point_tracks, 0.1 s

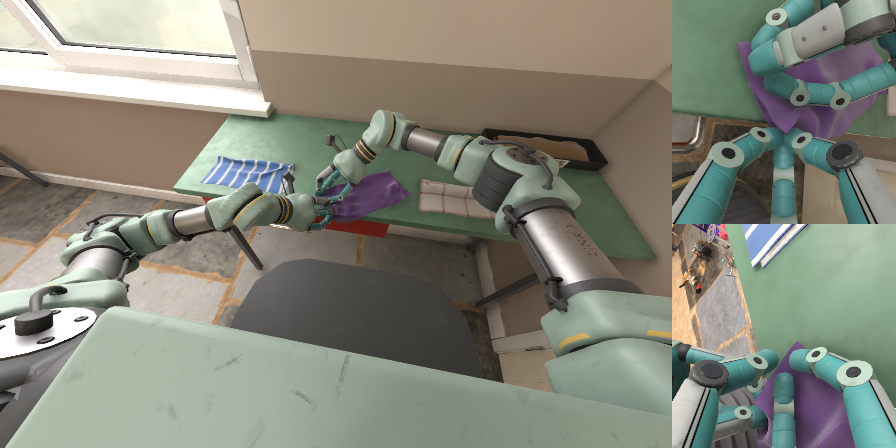R -38 -87 641, -67 58 46, 67 21 71, 12, tips 0 -14 147, 12 7 147, -12 7 146. L -26 -26 616, 59 3 81, 55 -74 -38, 0, tips 0 8 148, 7 -4 149, -6 -3 149. Base. Head 10 56. Camera 1244, 0 -56 -83
0: (351.2, 163.3, 0.585)
1: (317.5, 190.9, 0.630)
2: (325.5, 194.4, 0.652)
3: (0.000, -0.014, 0.147)
4: (0.012, 0.007, 0.147)
5: (-0.012, 0.007, 0.146)
10: (293.3, 210.7, 0.519)
11: (327.7, 210.9, 0.612)
12: (323.8, 216.4, 0.620)
13: (0.000, 0.008, 0.148)
14: (0.007, -0.004, 0.149)
15: (-0.006, -0.003, 0.149)
base: (0.000, 0.000, 0.000)
head: (0.175, 0.978)

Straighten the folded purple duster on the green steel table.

0: (351.2, 163.8, 0.586)
1: (317.2, 191.2, 0.630)
2: (326.1, 195.0, 0.655)
4: (0.013, 0.008, 0.147)
5: (-0.014, 0.011, 0.148)
10: (293.4, 210.3, 0.520)
11: (327.7, 210.6, 0.612)
12: (323.8, 216.1, 0.620)
13: (0.000, 0.000, 0.145)
14: (-0.002, 0.001, 0.143)
15: (0.004, 0.003, 0.143)
